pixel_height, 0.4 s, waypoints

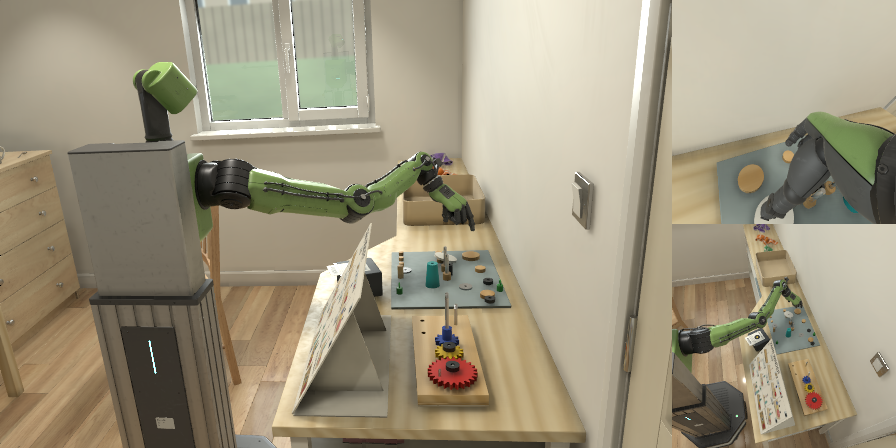R 345 598 1682, 20 95 25, 65 6 -75, 59, tips 15 -4 125, 15 97 126, 7 43 74, -10 40 66. Base. Camera 737, -2 32 95, 100 6 0

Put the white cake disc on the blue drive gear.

R445247053499509514499t500502500i500499500m500500500r500500500 B500500500
